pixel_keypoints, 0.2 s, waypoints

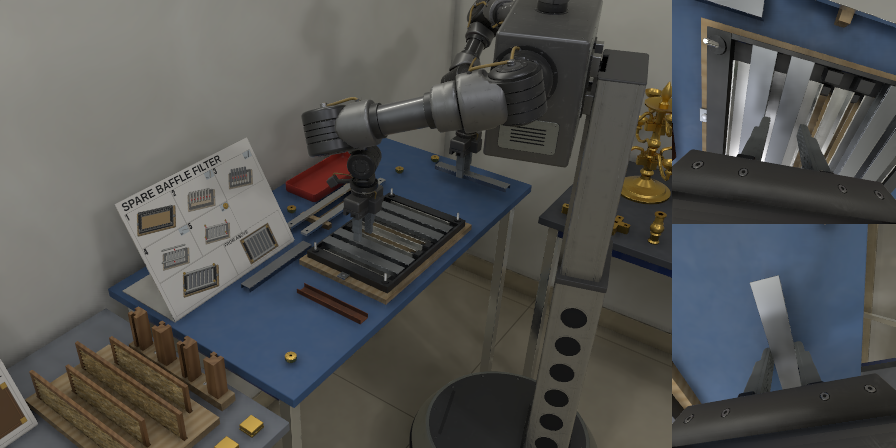R 380 -158 2181, 1 84 54, 60 -43 67, 29. L 70 22 1866, 1 84 54, 60 -44 67, 38. Base. Camera 1949, -1 -84 -54

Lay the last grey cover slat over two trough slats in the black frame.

R626350482620408487624403479 L517439487521491491510510485 B500500500
